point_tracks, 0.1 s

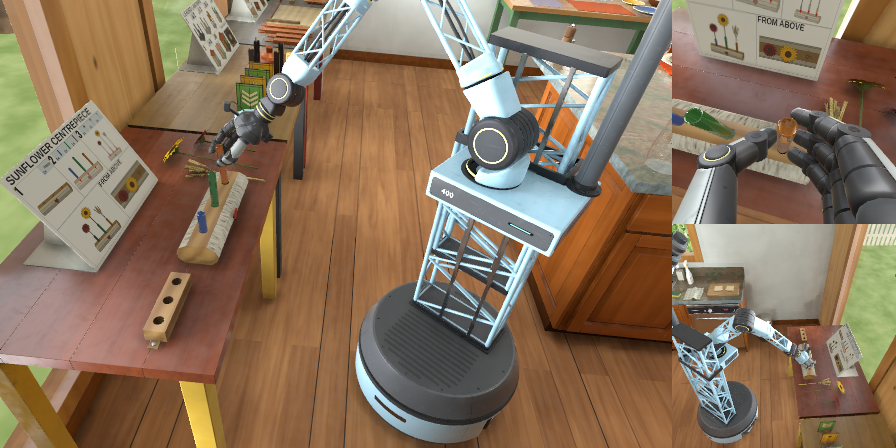R -333 -198 1351, -71 59 38, -13 -64 76, 18, tips 0 -20 175, 30 17 177, 0 21 178, -30 17 177. Base. Camera 881, 7 -77 -63
0: (248.0, 128.4, 1.306)
1: (221.3, 159.1, 1.337)
2: (222.1, 152.3, 1.365)
3: (0.000, -0.020, 0.175)
4: (0.030, 0.017, 0.177)
5: (0.000, 0.021, 0.178)
6: (-0.030, 0.017, 0.177)
base: (0.000, 0.000, 0.000)

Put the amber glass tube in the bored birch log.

0: (248.1, 131.2, 1.312)
1: (221.7, 160.4, 1.348)
2: (222.2, 156.3, 1.366)
3: (0.000, -0.018, 0.175)
4: (0.030, 0.017, 0.178)
5: (0.000, 0.017, 0.177)
